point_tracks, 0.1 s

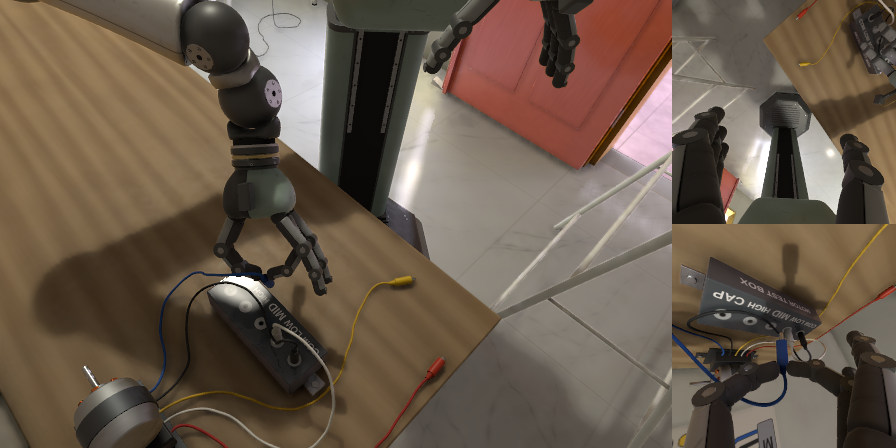R -93 72 598, 5 98 19, 99 -2 -14, 6, tips 0 -14 130, 23 77 146, 0 10 131, -23 77 145. L 190 -192 537, -7 62 78, -100 1 -10, 126, tips 0 76 145, 23 -74 147, 0 -74 147, -23 -74 147. Base. Camera 634, 7 -62 -78
0: (257.1, 187.3, 0.575)
1: (255.0, 277.8, 0.600)
2: (274.1, 277.6, 0.596)
3: (0.000, -0.014, 0.130)
4: (0.023, 0.077, 0.146)
5: (0.000, 0.010, 0.131)
6: (-0.023, 0.077, 0.145)
10: (538.2, -48.4, 0.443)
11: (435.5, 59.7, 0.530)
12: (553.7, 63.0, 0.545)
13: (0.000, 0.076, 0.145)
14: (0.023, -0.074, 0.147)
15: (0.000, -0.074, 0.147)
16: (-0.023, -0.074, 0.147)
base: (0.000, 0.000, 0.000)

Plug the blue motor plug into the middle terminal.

0: (254.4, 200.9, 0.586)
1: (253.0, 293.2, 0.591)
2: (268.4, 292.1, 0.592)
3: (0.000, -0.002, 0.122)
5: (0.000, -0.008, 0.119)
6: (-0.023, 0.078, 0.145)
10: (538.1, -48.3, 0.443)
11: (435.3, 59.7, 0.530)
12: (553.6, 63.0, 0.545)
base: (0.000, 0.000, 0.001)
